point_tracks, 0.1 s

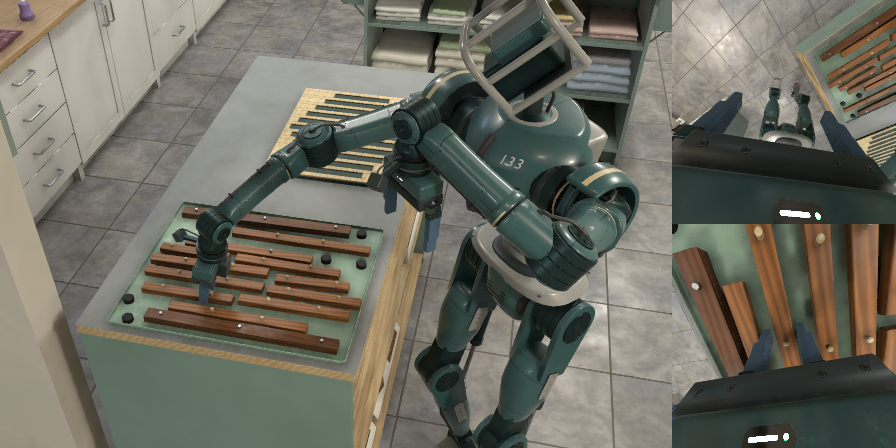R -301 158 1823, -18 74 65, 22 -61 76, 34. L 127 1 1345, 1 78 63, -50 -54 68, 110. Base. Camera 1297, -1 -78 -63
0: (209.9, 254.1, 1.745)
1: (201.9, 298.6, 1.802)
2: (210.1, 282.8, 1.843)
10: (412.0, 166.6, 1.269)
11: (388.1, 203.9, 1.389)
12: (430.4, 245.0, 1.300)
base: (0.000, 0.000, 0.000)

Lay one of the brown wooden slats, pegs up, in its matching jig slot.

0: (210.2, 255.1, 1.747)
1: (202.1, 299.6, 1.804)
2: (210.2, 283.7, 1.845)
10: (412.0, 166.5, 1.269)
11: (388.1, 203.9, 1.389)
12: (430.4, 244.9, 1.301)
